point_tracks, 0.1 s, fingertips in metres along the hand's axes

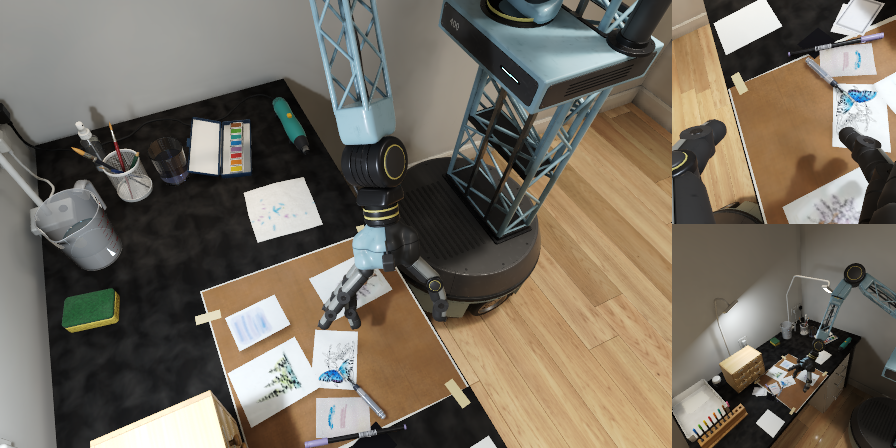R 107 162 801, 16 95 28, -98 12 15, 128, tips 0 -77 176, 30 125 157, 0 74 178, -30 125 157. Camera 835, 0 -58 -81
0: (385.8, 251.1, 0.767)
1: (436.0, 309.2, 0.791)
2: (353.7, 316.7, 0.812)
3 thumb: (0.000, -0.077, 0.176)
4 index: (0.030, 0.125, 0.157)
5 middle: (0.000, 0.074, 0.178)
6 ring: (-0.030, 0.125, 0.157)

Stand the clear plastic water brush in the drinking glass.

0: (385.6, 268.6, 0.739)
1: (430.5, 322.3, 0.783)
2: (356.1, 333.2, 0.788)
3 thumb: (0.000, -0.071, 0.176)
5 middle: (0.000, 0.063, 0.178)
